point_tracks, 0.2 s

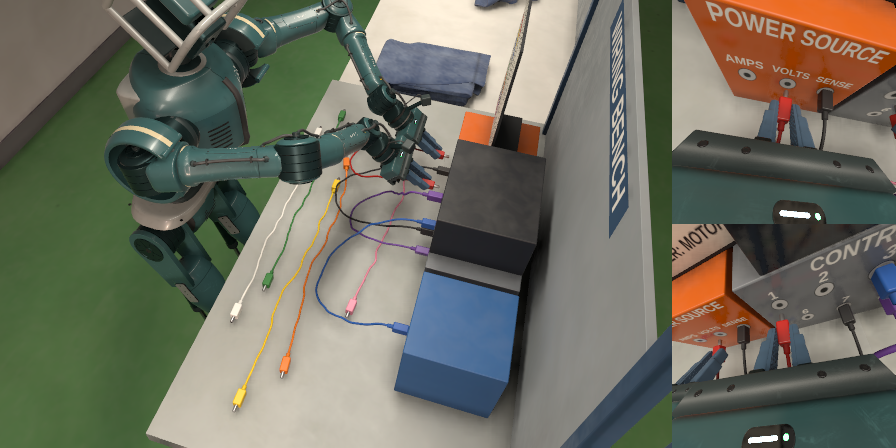R 223 -108 1466, 75 51 43, -28 83 -48, 17. L 271 -197 1584, 73 59 34, -30 73 -62, 17. Base. Camera 1166, 3 -65 -76
0: (389.8, 153.6, 1.415)
1: (425.2, 174.4, 1.475)
2: (422.1, 186.0, 1.457)
10: (404.4, 121.7, 1.542)
11: (433.6, 154.8, 1.572)
12: (436.3, 146.0, 1.595)
base: (0.000, 0.000, 0.000)

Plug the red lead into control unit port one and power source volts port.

0: (390.7, 153.6, 1.414)
1: (425.4, 177.0, 1.470)
2: (423.8, 183.3, 1.460)
10: (404.8, 121.9, 1.542)
11: (434.7, 153.0, 1.577)
12: (436.1, 148.2, 1.589)
